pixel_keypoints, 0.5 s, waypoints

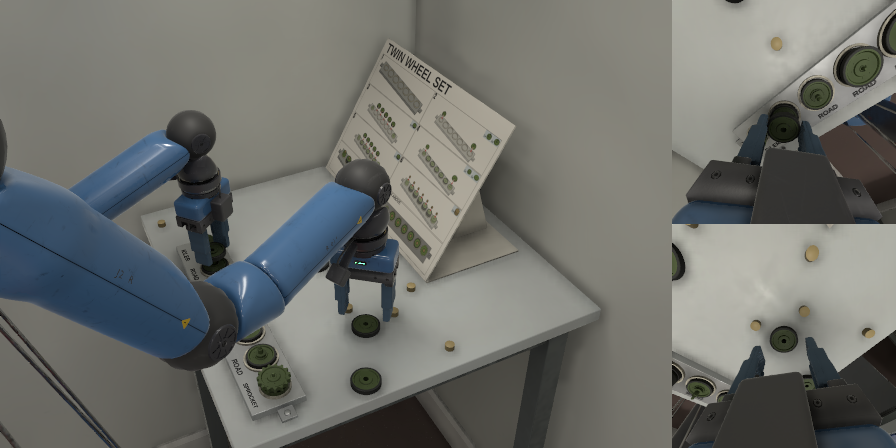R 46 129 1093, 4 81 58, 96 12 -24, 60. L -213 42 1212, 4 80 59, -43 55 -72, 45. Base. Camera 1596, -4 -81 -59

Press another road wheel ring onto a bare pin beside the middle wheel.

R527550514504632513553644513 L367455504368554507386527501
